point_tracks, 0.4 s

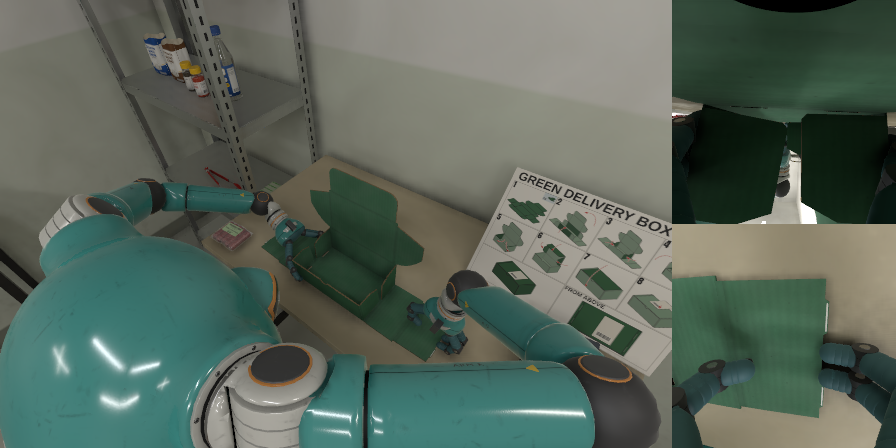R 219 258 841, -10 59 80, 75 57 -33, 50, tips 0 -32 130, 12 35 130, -12 35 130. L -53 101 1004, 71 69 -15, 66 -56 51, 126, tips 0 91 136, 12 -71 145, -12 -84 141. Base. Camera 1573, -7 -71 -70
0: (444.9, 312.3, 0.745)
1: (415.0, 321.9, 0.853)
2: (439.8, 341.8, 0.830)
3: (0.000, -0.032, 0.130)
4: (0.012, 0.035, 0.130)
5: (-0.012, 0.035, 0.130)
10: (287.3, 229.3, 1.022)
11: (333.4, 243.4, 1.041)
12: (298.1, 275.0, 0.967)
13: (0.000, 0.091, 0.136)
14: (0.012, -0.071, 0.145)
15: (-0.012, -0.084, 0.141)
base: (0.000, 0.000, 0.000)

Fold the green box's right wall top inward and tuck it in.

0: (439.5, 304.7, 0.734)
1: (409.0, 313.4, 0.842)
2: (429.4, 330.8, 0.826)
4: (0.012, 0.027, 0.131)
5: (-0.012, 0.028, 0.132)
10: (287.8, 230.4, 1.024)
11: (333.8, 244.5, 1.042)
12: (298.5, 276.0, 0.968)
13: (0.000, 0.086, 0.139)
14: (0.012, -0.064, 0.147)
15: (-0.012, -0.082, 0.142)
